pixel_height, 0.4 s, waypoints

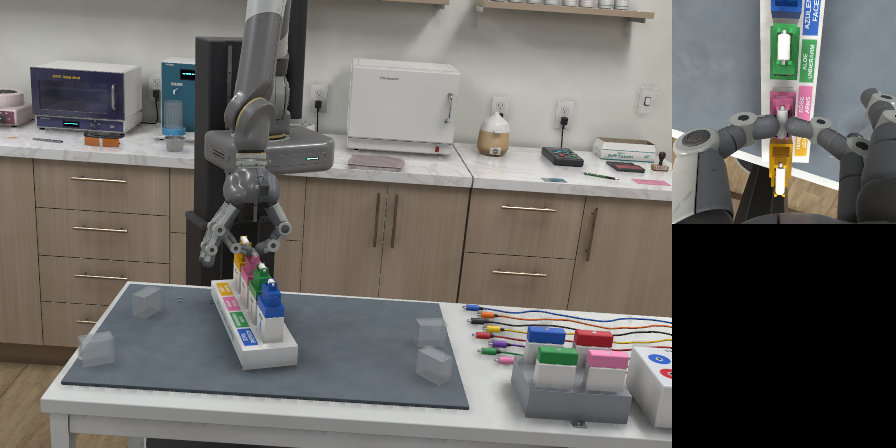R -134 539 1469, 7 97 -22, -95 0 -30, 5, tips 0 -17 157, 30 94 176, 0 11 159, -30 94 176. Base. Camera 697, 2 30 95, 100 -6 0

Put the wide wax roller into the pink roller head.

R251254155501500500495t500503499i500501500m500495498r500500500 B500500500
